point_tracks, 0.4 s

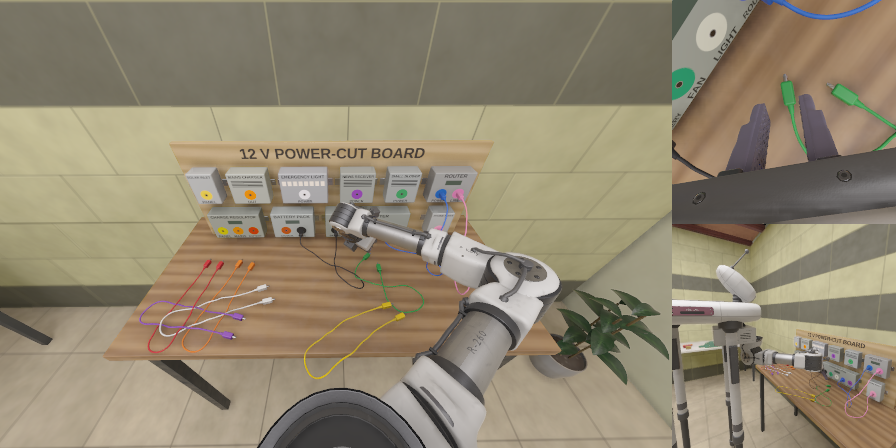R 95 77 767, 33 41 85, 75 44 -50, 27. Base. Camera 1435, 0 -76 -65
0: (353.9, 232.2, 0.665)
1: (357.3, 242.0, 0.779)
2: (368.5, 248.8, 0.755)
base: (0.000, 0.000, 0.000)

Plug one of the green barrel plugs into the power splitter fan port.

0: (356.5, 238.6, 0.702)
1: (360.1, 247.6, 0.815)
2: (370.6, 254.4, 0.790)
